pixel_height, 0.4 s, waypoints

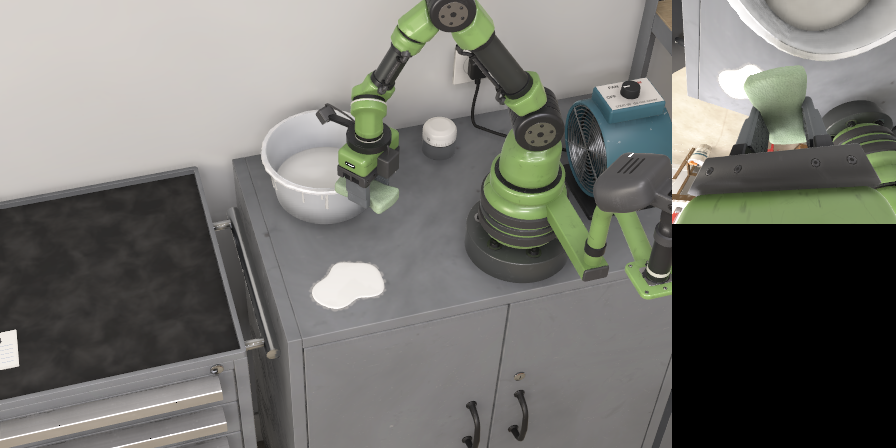R 38 1204 1287, 0 100 1, 60 -1 80, 41. Camera 1347, -1 71 71, 100 1 0

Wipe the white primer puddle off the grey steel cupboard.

R334250081499542501499
